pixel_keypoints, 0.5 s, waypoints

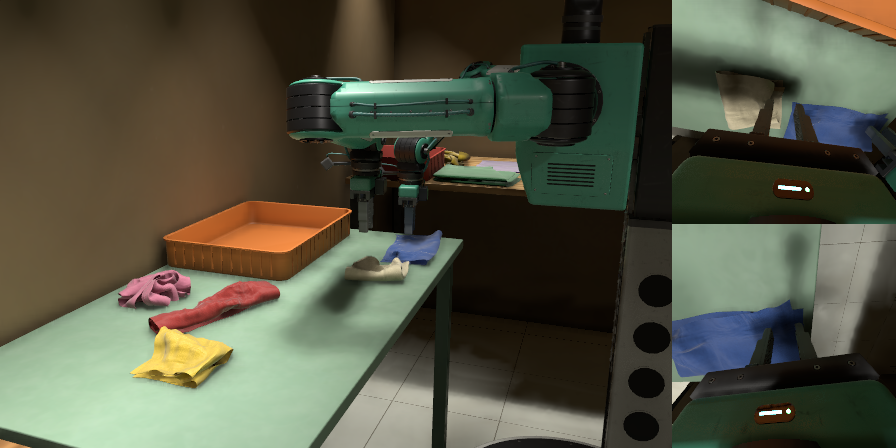R 196 10 1744, 1 97 25, 24 -25 94, 32. L 70 2 1522, 1 97 26, 30 -25 92, 30. Base. Camera 489, -1 -97 -26

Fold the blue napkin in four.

R579438500577508500578500500 L529424500 B500500500
